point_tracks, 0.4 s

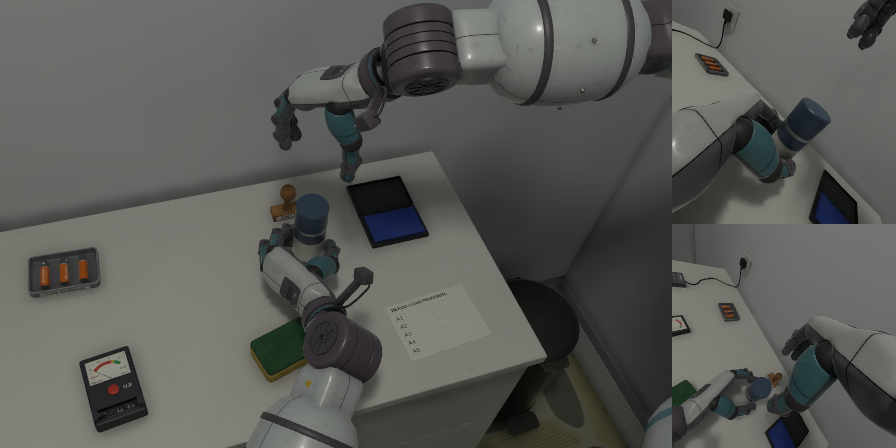R -26 -100 979, -7 63 78, -80 -50 33, 83, tips 21 6 154, 30 109 155, 6 110 154. L -42 30 1148, 24 -40 88, 95 29 -13, 42, tips 21 -28 153, 30 -89 155, 6 -93 154. Camera 988, 8 -62 -78
0: (321.5, 85.2, 0.886)
1: (346.1, 169.1, 0.962)
2: (287.7, 134.8, 0.996)
3: (0.021, 0.006, 0.154)
4: (0.030, 0.109, 0.155)
5: (0.006, 0.110, 0.154)
10: (287.4, 274.8, 1.042)
11: (327.3, 246.5, 1.144)
12: (291.5, 235.4, 1.152)
13: (0.021, -0.028, 0.153)
14: (0.030, -0.089, 0.155)
15: (0.006, -0.093, 0.154)

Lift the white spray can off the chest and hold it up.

0: (321.9, 85.1, 0.885)
1: (346.6, 169.1, 0.962)
2: (287.9, 134.6, 0.996)
3: (0.022, 0.006, 0.154)
5: (0.006, 0.111, 0.154)
10: (288.8, 253.5, 0.999)
11: (325.8, 224.8, 1.102)
12: (297.2, 216.0, 1.109)
13: (0.024, -0.053, 0.146)
14: (0.030, -0.071, 0.150)
15: (0.006, -0.085, 0.152)
